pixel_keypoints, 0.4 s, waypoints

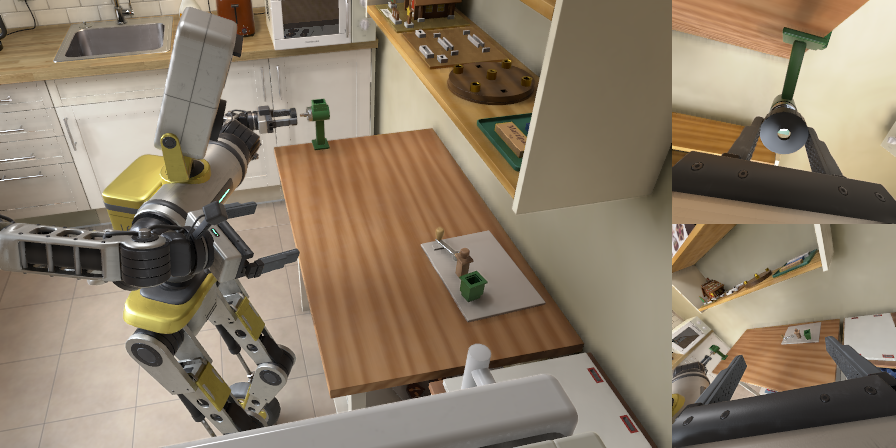R -106 12 899, 71 -18 68, 62 62 -48, 110. L -150 -370 1946, 98 -14 14, -20 -60 77, 57. Base. Camera 1854, -2 -79 -62

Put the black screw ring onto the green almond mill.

L428343501461331499463343503 B500500500
